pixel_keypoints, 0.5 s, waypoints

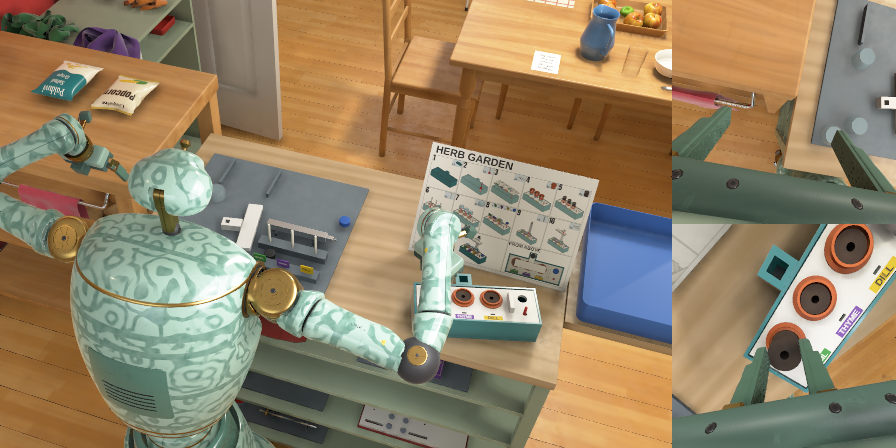R 243 135 1638, 11 61 78, 67 54 -51, 33. L -588 -134 1744, 12 33 94, 95 24 -21, 110. Base. Camera 1391, 2 -70 -72

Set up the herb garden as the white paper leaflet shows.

R601541501593576501608593503 L246389500 B500500500
